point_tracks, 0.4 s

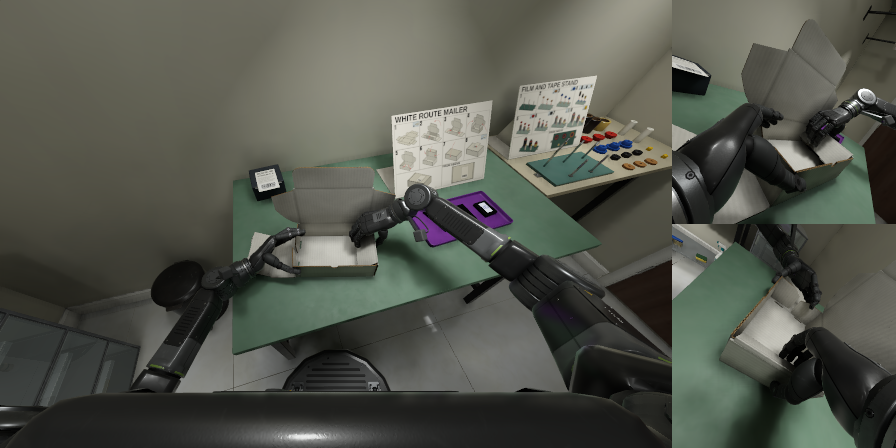R 98 62 709, -9 62 78, -100 -4 -9, 41, tips 15 19 124, 21 74 125, 4 77 125, -12 73 122, -27 75 109. L -107 81 656, 96 14 23, -5 94 -34, 96, tips 15 11 122, 21 -107 124, 4 -107 125, -12 -108 121, -28 -106 101. Base. Head 0 52. Camera 644, 0 -62 -79
0: (374.8, 218.4, 0.616)
1: (375.4, 242.9, 0.711)
2: (356.5, 242.2, 0.706)
3: (0.015, 0.019, 0.124)
4: (0.021, 0.074, 0.125)
5: (0.004, 0.077, 0.125)
6: (-0.012, 0.073, 0.122)
7: (-0.027, 0.075, 0.109)
10: (255.5, 246.1, 0.629)
11: (296.2, 270.7, 0.637)
12: (300.4, 231.8, 0.676)
13: (0.015, 0.011, 0.122)
14: (0.021, -0.107, 0.124)
15: (0.004, -0.107, 0.125)
16: (-0.012, -0.108, 0.121)
17: (-0.028, -0.106, 0.101)
base: (0.000, 0.000, 0.000)
head: (-0.001, 0.900)

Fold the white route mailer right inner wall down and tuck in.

0: (371.6, 223.0, 0.631)
1: (371.6, 246.1, 0.726)
2: (359.3, 246.0, 0.724)
3: (0.015, 0.027, 0.124)
4: (0.021, 0.069, 0.125)
5: (0.004, 0.072, 0.125)
6: (-0.012, 0.069, 0.122)
7: (-0.027, 0.071, 0.109)
10: (256.3, 247.6, 0.635)
11: (296.4, 272.1, 0.640)
12: (300.7, 233.8, 0.684)
13: (0.014, 0.009, 0.123)
14: (0.021, -0.106, 0.124)
15: (0.004, -0.108, 0.125)
16: (-0.019, -0.099, 0.124)
17: (-0.029, -0.105, 0.101)
head: (0.001, 0.899)
